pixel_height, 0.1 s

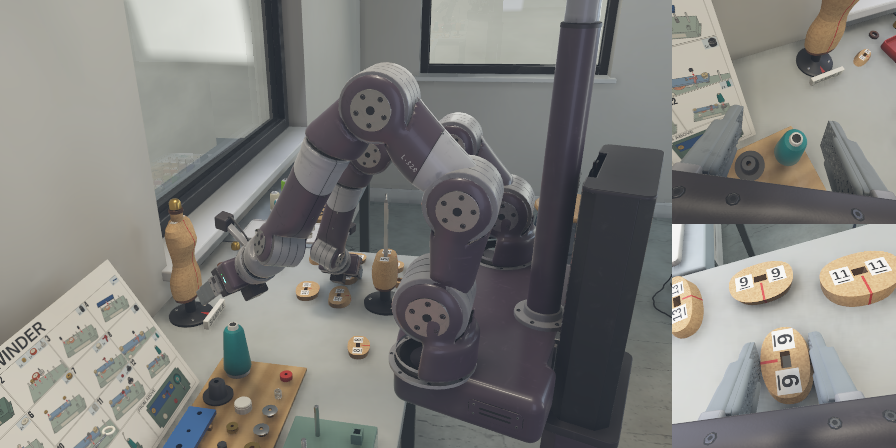R 13 736 1341, 22 64 74, 96 1 -29, 46. L -217 531 918, -54 64 54, 72 3 69, 73. Base. Camera 756, -1 41 91, 100 3 0

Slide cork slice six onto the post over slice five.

R348266034500500500490 B500500500
